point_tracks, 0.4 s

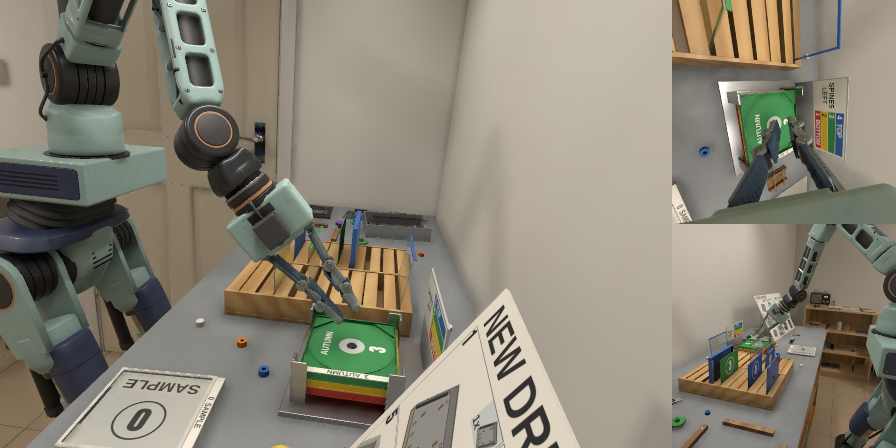R 6 111 564, 59 77 24, 80 -59 -8, 16. Base. Camera 1178, 7 -95 -29
0: (285.7, 236.9, 0.535)
1: (328.7, 309.6, 0.565)
2: (349.5, 294.6, 0.562)
base: (0.000, 0.000, 0.000)

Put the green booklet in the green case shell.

0: (296.9, 181.1, 0.557)
1: (331.3, 251.3, 0.606)
2: (345.5, 234.3, 0.622)
